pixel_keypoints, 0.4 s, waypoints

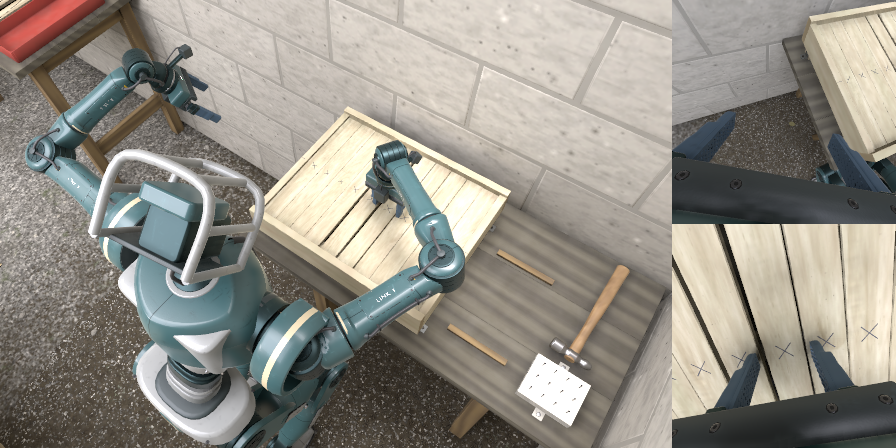R 134 -47 1357, 5 51 86, 80 50 -34, 60. L -328 -315 1350, 57 20 80, 39 79 -48, 110. Base. Camera 1287, -5 -51 -86

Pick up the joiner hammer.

R559416446543447451570471450 L335288500
